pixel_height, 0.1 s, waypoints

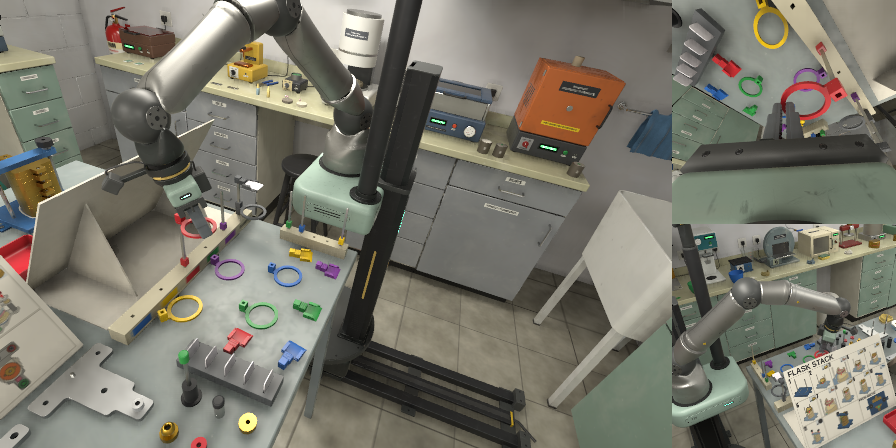R -189 426 526, 30 95 8, -52 10 85, 5. Base. Camera 591, 8 58 81, 99 -14 0

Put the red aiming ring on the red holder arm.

R203231157500500500495 B500500500
